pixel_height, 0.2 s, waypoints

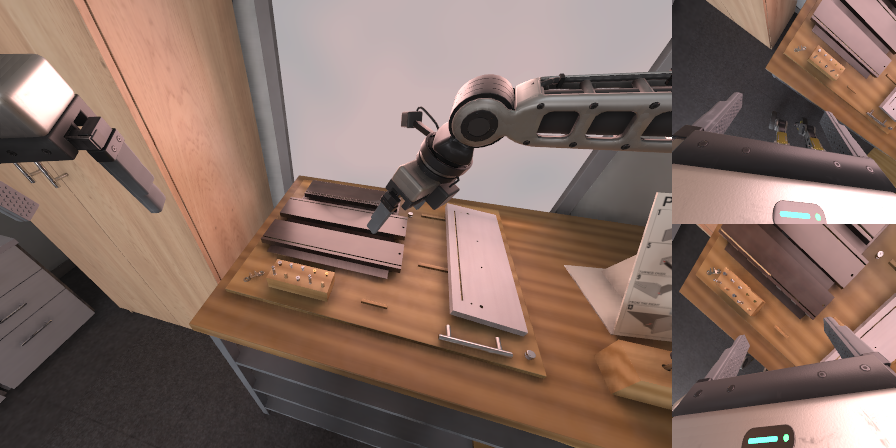R 110 290 359, -26 93 28, 79 3 62, 105. L -239 147 199, -3 95 30, 99 0 11, 110. Base. Camera 541, 0 66 75, 100 0 0

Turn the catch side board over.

R381217212503481503500 B500500500
